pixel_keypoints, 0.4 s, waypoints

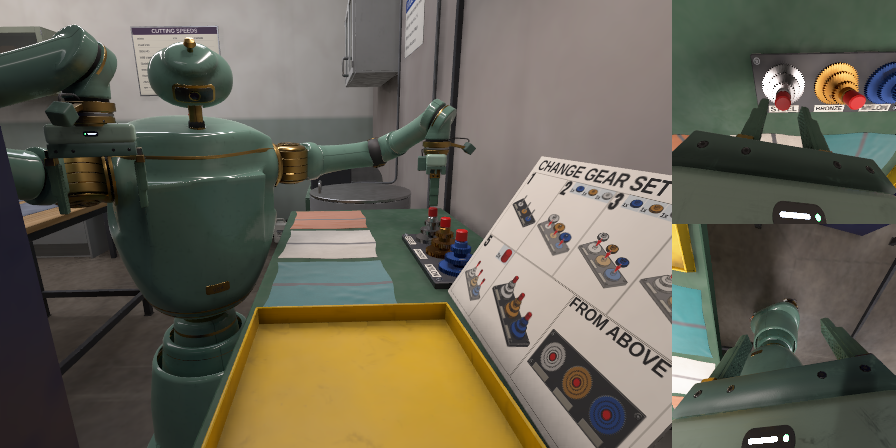R -367 -34 578, 1 97 26, -91 12 -41, 97. L 260 -66 969, 1 97 26, -22 26 -94, 42. Base. Camera 322, -1 -97 -26

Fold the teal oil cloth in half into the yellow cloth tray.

R296363534341473506271478559 L592388475585461480594456472 B500500500
